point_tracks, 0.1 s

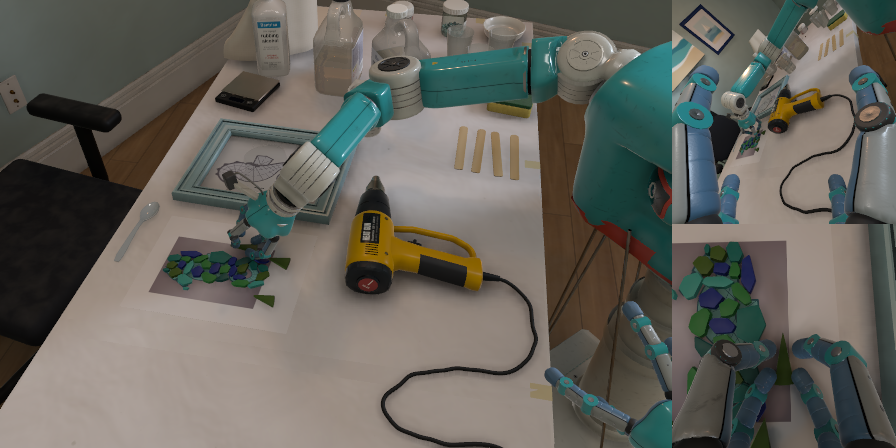R -156 30 1060, -54 51 67, 73 -10 67, 24, tips 0 -18 123, 19 0 123, 0 19 123, -19 0 123. L 300 148 655, -27 -56 79, 96 -18 20, 126, tips 0 73 123, 73 0 123, 0 -73 123, -73 0 123. Camera 778, -1 -72 -70
0: (278.7, 203.7, 0.980)
1: (234.8, 241.8, 1.045)
2: (255.7, 238.7, 1.075)
3: (0.000, -0.018, 0.123)
4: (0.019, 0.000, 0.123)
5: (0.000, 0.019, 0.123)
6: (-0.019, 0.000, 0.123)
10: (696.6, 456.8, 0.560)
11: (672.4, 345.9, 0.670)
12: (553.8, 376.5, 0.640)
13: (0.000, 0.073, 0.123)
14: (0.073, 0.000, 0.123)
15: (0.000, -0.073, 0.123)
16: (-0.073, 0.000, 0.123)

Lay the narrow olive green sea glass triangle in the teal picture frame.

0: (279.7, 204.4, 0.981)
1: (237.6, 242.0, 1.049)
2: (254.9, 239.4, 1.073)
3: (0.000, -0.013, 0.123)
4: (0.014, 0.000, 0.123)
5: (0.000, 0.015, 0.123)
6: (-0.014, 0.000, 0.123)
10: (696.9, 456.7, 0.560)
11: (672.6, 345.9, 0.670)
12: (554.1, 376.3, 0.640)
